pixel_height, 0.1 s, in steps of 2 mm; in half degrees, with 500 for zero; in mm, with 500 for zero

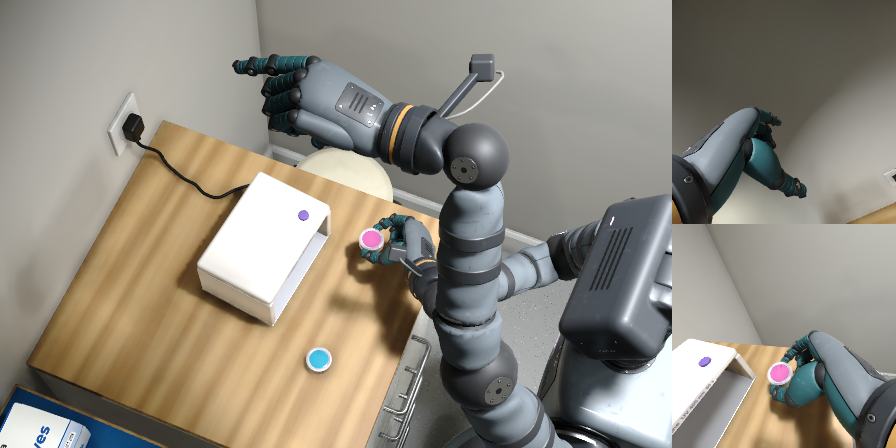R 76 1567 741, -67 68 31, 42 0 91, 23, tips 15 20 124, 15 70 125, 6 45 63, -10 42 56, -22 42 51. L -48 903 580, -62 73 29, 66 68 -32, 71, tips 15 12 123, 15 -105 124, 6 -44 74, -10 -40 66, -21 -39 60. Camera 2461, 1 90 44, 100 -1 0

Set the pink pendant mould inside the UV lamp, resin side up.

R350257442499502501485t501509499i501490498m500500500r500499501l500500500 L282103779500500500501m500500500r500500500l500500499
